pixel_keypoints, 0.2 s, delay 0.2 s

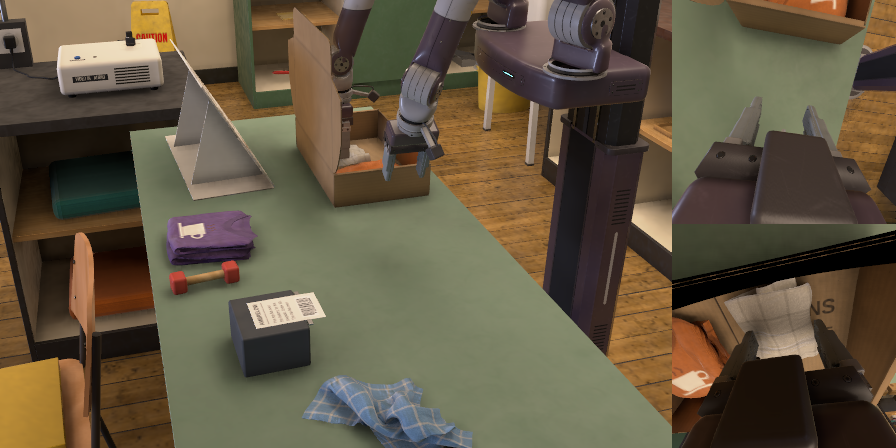R 7 -194 2055, 1 88 47, -27 -45 85, 81. L 138 -108 1649, -9 65 75, 97 -11 21, 60. Base. Camera 815, -1 -89 -47

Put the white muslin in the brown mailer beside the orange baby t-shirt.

R501299491507378493497358490 L576353500 B500500500
